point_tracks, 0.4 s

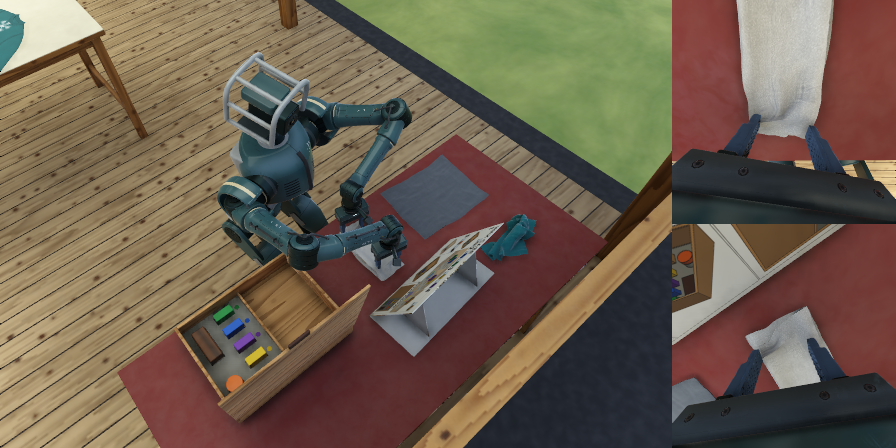R 178 126 1659, 5 56 83, -90 39 -21, 63. L 58 12 1742, 4 57 82, -90 38 -22, 63. Base. Camera 1485, -3 -57 -82
0: (388.3, 241.3, 1.560)
1: (397.2, 254.8, 1.668)
2: (376.0, 264.5, 1.650)
10: (350.7, 206.5, 1.644)
11: (340.8, 230.6, 1.733)
12: (361.3, 221.8, 1.752)
base: (0.000, 0.000, 0.000)

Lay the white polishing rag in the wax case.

0: (386.8, 241.5, 1.559)
1: (394.7, 253.0, 1.672)
2: (375.8, 267.0, 1.644)
10: (350.0, 207.3, 1.642)
11: (341.1, 233.4, 1.727)
12: (359.5, 220.7, 1.755)
